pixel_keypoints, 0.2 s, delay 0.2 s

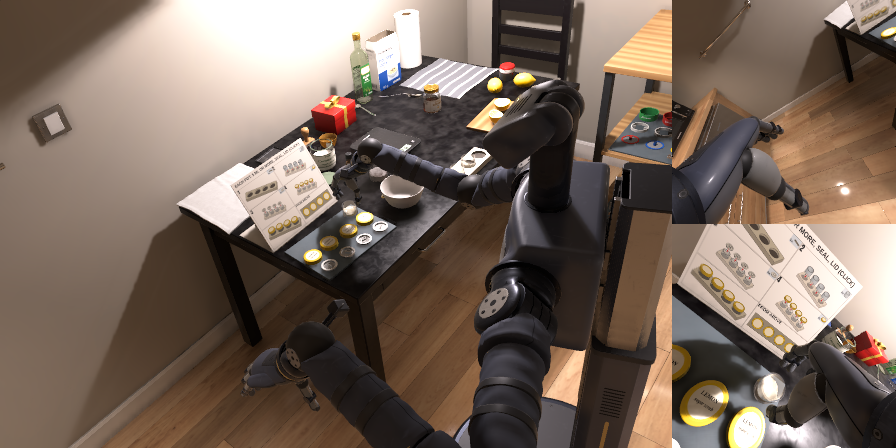R 38 -81 1814, 15 77 62, -75 -32 58, 60, tips 15 9 124, 24 84 126, 6 84 125, -10 40 66, -21 40 59. L -87 297 1026, 15 78 61, 84 23 -49, 96, tips 15 12 123, 21 -106 124, 4 -106 125, -13 -107 122, -28 -104 102. Base. Camera 1875, -15 -78 -61

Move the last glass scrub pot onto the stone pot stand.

R507421509523475506502463509i500500500m500500500r500500500l500500499 L435684500 B500500500
